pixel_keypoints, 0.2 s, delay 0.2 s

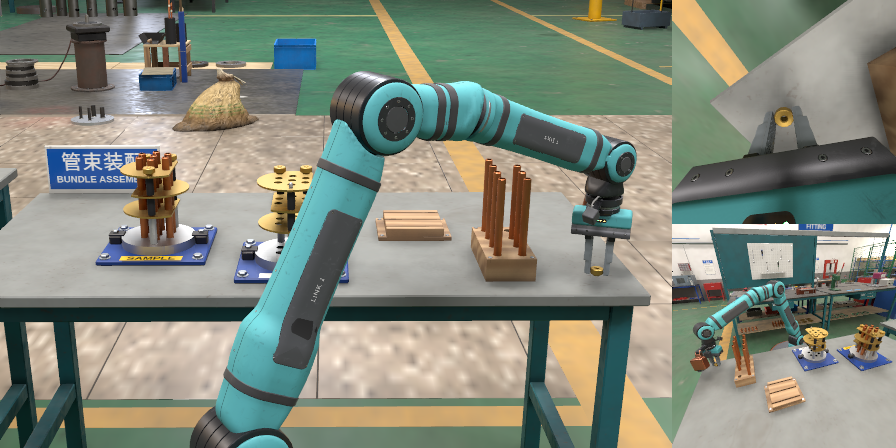R 522 87 1774, 0 95 32, -95 -10 30, 25. Base. Camera 680, 0 -95 -32

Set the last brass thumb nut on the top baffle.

R749409475748499478738498472 B500500500
